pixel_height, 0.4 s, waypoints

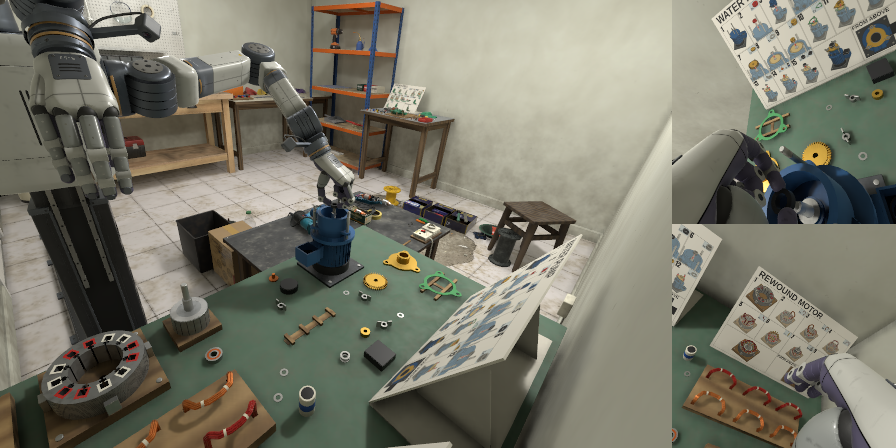R -281 150 389, 1 100 0, 59 0 -81, 96, tips 15 -12 123, 21 106 124, 4 106 125, -13 107 122, -28 104 102. L 18 349 731, 0 100 0, -90 0 43, 8, tips 18 -31 106, 18 -62 108, 6 -45 64, -10 -42 57, -22 -41 52. Base. Camera 537, 3 48 88, 100 -6 0

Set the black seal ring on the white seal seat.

R114170387r500500500 L333210180500500500492t500498499i500503499m500500501r500501501l501501501 B500500500
